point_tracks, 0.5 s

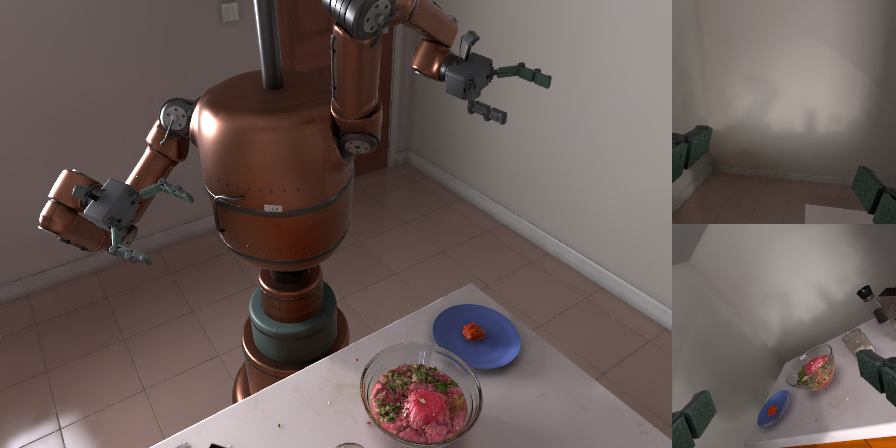R -327 10 1041, 89 32 -34, -44 81 -38, 138. L 393 -253 1078, 66 49 -58, -74 57 -35, 137. Camera 947, -2 -81 -59
0: (124.3, 209.6, 1.082)
1: (191.3, 196.5, 1.071)
2: (146.8, 261.9, 1.011)
10: (479.5, 80.1, 1.147)
11: (503.1, 119.0, 1.051)
12: (550.1, 81.1, 1.106)

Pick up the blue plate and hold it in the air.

0: (124.3, 209.6, 1.083)
1: (191.3, 196.4, 1.072)
2: (146.7, 261.9, 1.011)
10: (487.8, 92.3, 1.155)
11: (514.8, 128.4, 1.071)
12: (545.1, 113.8, 1.112)
